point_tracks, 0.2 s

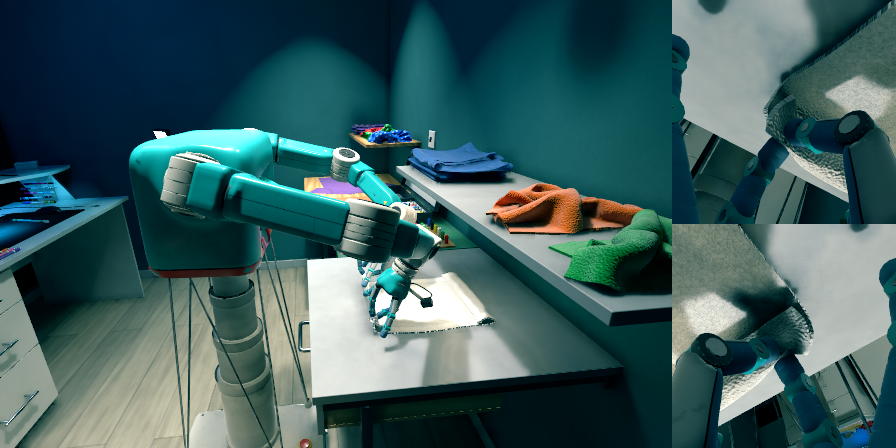R 96 222 873, -49 83 26, -85 -39 -35, 0, tips 0 -13 121, 76 0 121, 0 0 123, -82 0 119. L 87 153 1080, -49 83 26, 87 49 6, 0, tips 0 9 119, 75 0 122, 0 -4 117, -83 0 119. Base. Camera 1298, -3 -94 -33
0: (399.3, 274.0, 0.842)
1: (376.7, 313.4, 0.877)
2: (370.0, 311.0, 0.870)
3: (0.000, -0.013, 0.121)
4: (0.076, 0.000, 0.121)
5: (0.000, 0.000, 0.123)
6: (-0.082, 0.000, 0.119)
10: (383.8, 240.7, 1.048)
11: (366.2, 274.1, 1.080)
12: (360.5, 270.9, 1.079)
13: (0.000, 0.009, 0.119)
14: (0.075, 0.000, 0.122)
15: (0.000, -0.004, 0.117)
16: (-0.083, 0.000, 0.119)
base: (0.000, 0.000, 0.000)

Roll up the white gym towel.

0: (401.2, 278.8, 0.847)
1: (374.6, 316.1, 0.880)
2: (368.5, 313.1, 0.872)
3: (0.000, 0.012, 0.104)
4: (0.075, 0.000, 0.122)
5: (0.000, -0.035, 0.084)
6: (-0.085, 0.000, 0.117)
10: (385.5, 244.5, 1.053)
11: (364.9, 276.3, 1.083)
12: (359.6, 272.7, 1.081)
13: (0.000, -0.010, 0.105)
15: (0.000, 0.020, 0.096)
16: (-0.084, 0.000, 0.118)
